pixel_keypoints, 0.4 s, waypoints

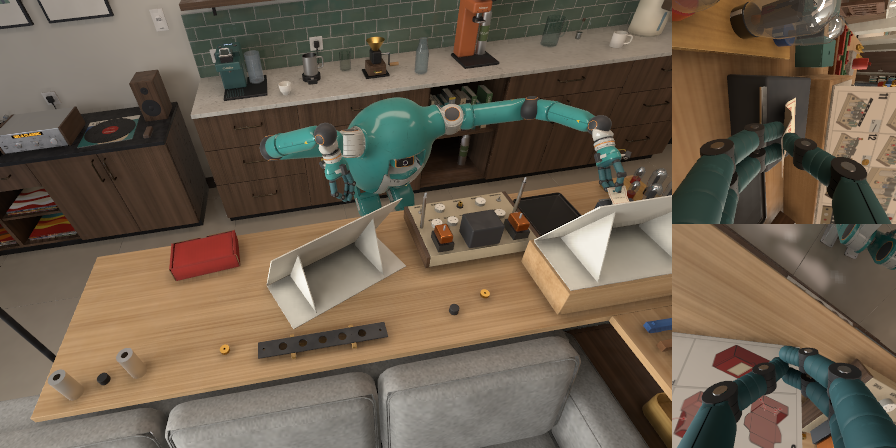R 33 -92 1319, 28 79 54, 70 -55 45, 0, tips 0 -4 145, 12 4 146, -12 5 146. L 961 -121 1314, 12 97 -20, -1 -20 -98, 0, tips 0 6 146, 12 -8 146, -12 -7 147. Base. Camera 1854, -7 -73 -68

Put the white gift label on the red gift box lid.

R499413500t500503499i500498499m500499500 L775388474786437473782439473t500496498i500502499m500504499 B500500500
